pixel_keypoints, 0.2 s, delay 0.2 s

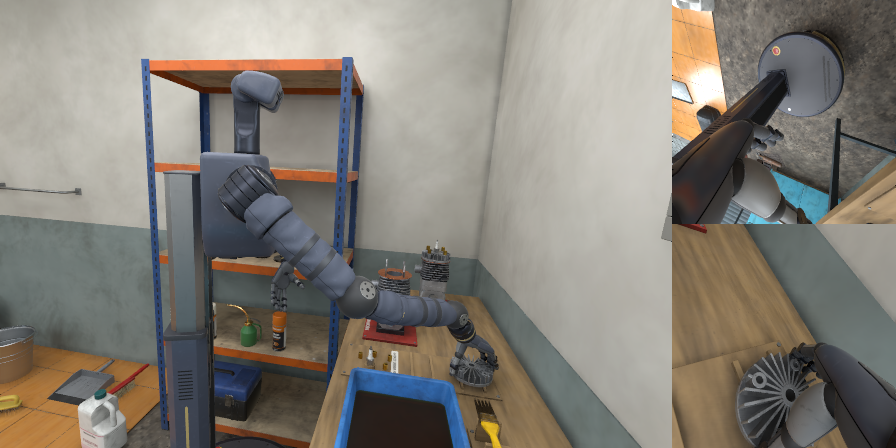R 394 425 961, -4 98 19, 91 -4 41, 96, tips 19 -16 121, 21 111 120, 4 111 124, -13 108 121, -28 103 103. L -158 267 1181, 40 56 -72, 63 -74 -22, 96, tips 15 12 123, 21 -106 124, 4 -106 125, -13 -107 122, -28 -104 102. Base. Camera 602, 5 -98 -18

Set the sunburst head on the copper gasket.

R638649497618712497647700497t494534504i500471506m500478502r501492502l500500500 L447575500 B500500500
